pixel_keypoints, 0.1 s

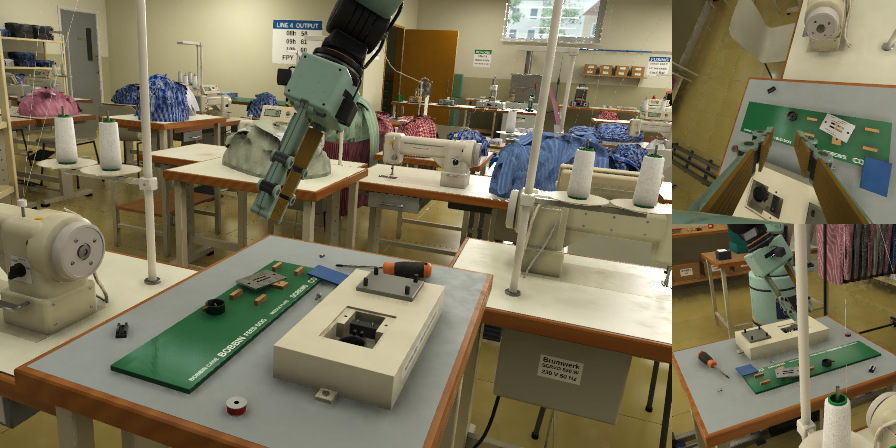R -106 -32 888, -43 90 -2, 22 13 97, 43. Base. Camera 417, 5 -96 -28

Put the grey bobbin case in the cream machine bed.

R444390496418494502423493504 B500500500
